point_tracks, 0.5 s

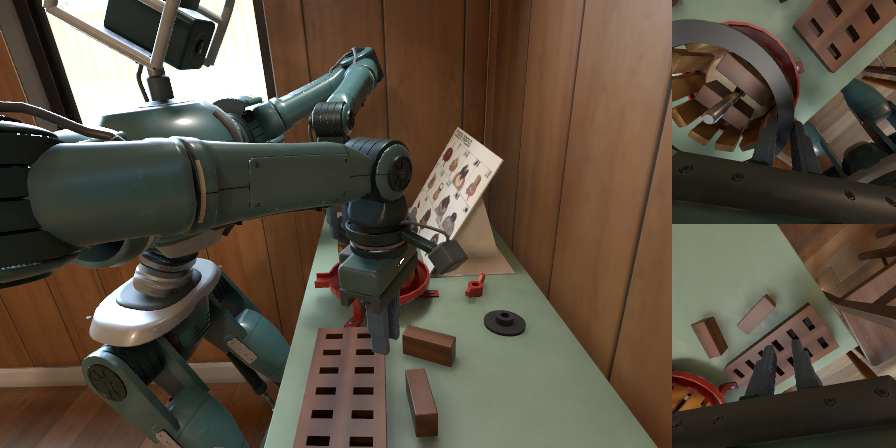R 60 136 483, 10 92 38, -51 38 -77, 20. L 9 12 771, 7 93 35, -90 21 -38, 17. Base. Camera 480, -10 -92 -38
0: (378.7, 246.3, 0.437)
1: (391.2, 325.3, 0.499)
2: (377.7, 344.9, 0.468)
10: (335.3, 168.6, 0.729)
11: (331.1, 231.4, 0.764)
12: (348.3, 227.2, 0.778)
base: (0.000, 0.000, 0.000)

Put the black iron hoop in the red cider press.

0: (378.4, 246.5, 0.437)
1: (391.0, 325.5, 0.499)
2: (377.4, 345.1, 0.468)
10: (335.7, 172.8, 0.731)
11: (336.1, 234.2, 0.770)
12: (345.2, 231.8, 0.777)
